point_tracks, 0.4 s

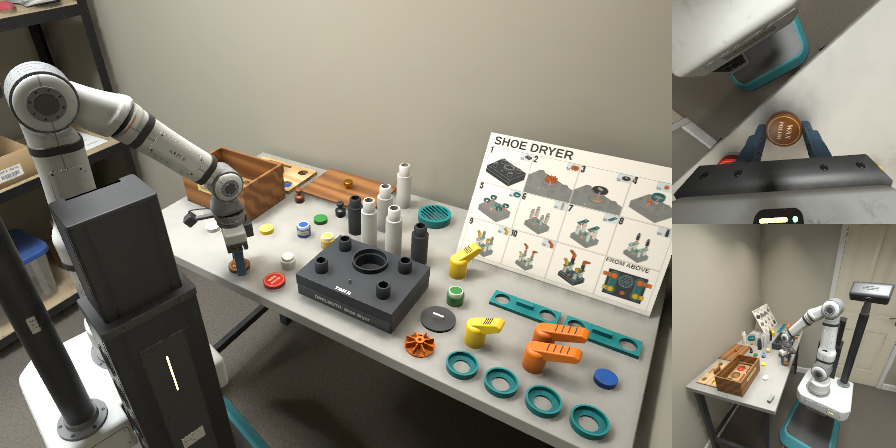R -233 94 1199, 5 83 55, -33 -51 79, 50. Base. Camera 752, -4 -83 -55
0: (230.0, 220.6, 1.132)
1: (240.8, 270.7, 1.171)
2: (235.6, 253.9, 1.227)
base: (0.000, 0.000, 0.000)

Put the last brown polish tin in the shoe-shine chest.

0: (226.0, 198.6, 1.111)
1: (236.7, 248.9, 1.155)
2: (232.4, 235.5, 1.201)
base: (0.000, 0.000, -0.001)
